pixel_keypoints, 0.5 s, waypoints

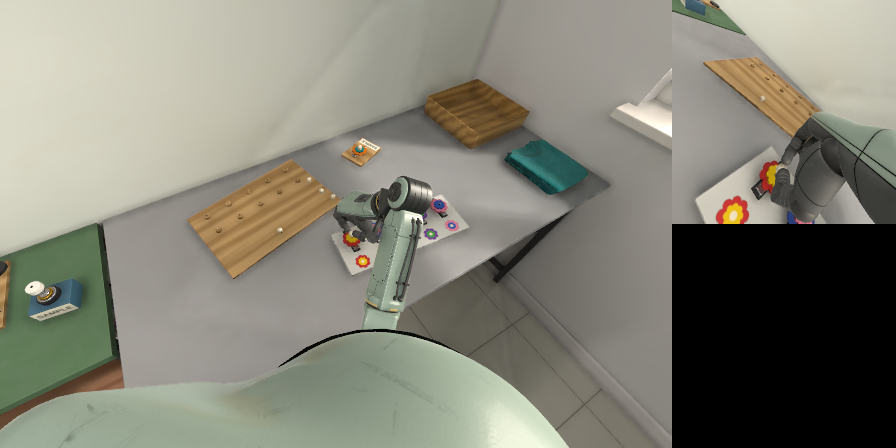R 43 23 831, -1 59 81, -74 -55 40, 2, tips 23 40 129, 24 68 131, 8 54 76, -13 52 68. Base. Head 24 54. Camera 740, 0 -59 -81

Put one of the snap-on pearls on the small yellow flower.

R520469507519512509516509505t500504498i501496498m500499504r500499502
